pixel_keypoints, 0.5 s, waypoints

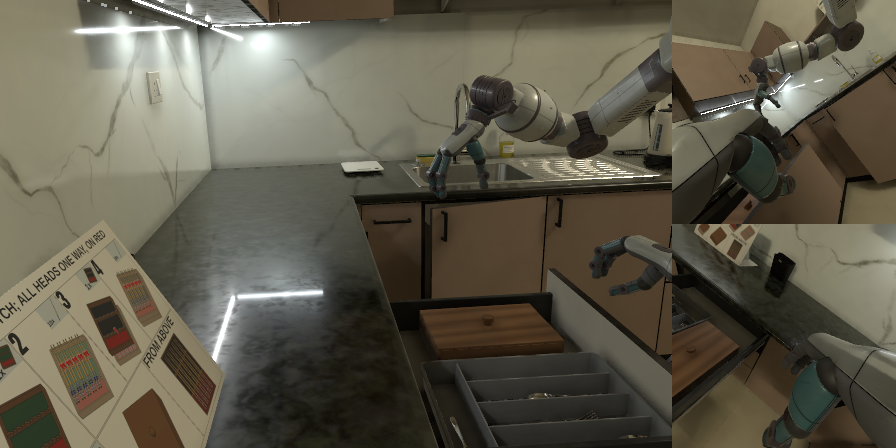R 326 -97 1458, 15 96 24, -96 20 -19, 100, tips 21 -2 153, 34 118 154, 9 118 154. L 593 121 1221, -40 59 70, 45 79 -42, 26, tips 21 -35 153, 34 -81 155, 9 -81 154. Base. Camera 1284, -4 -96 -28

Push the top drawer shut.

R635369554654434549614436563t500500500i500500500m500500500 L818586515778637517764607513t500500500i500499500m500500500 B500500500
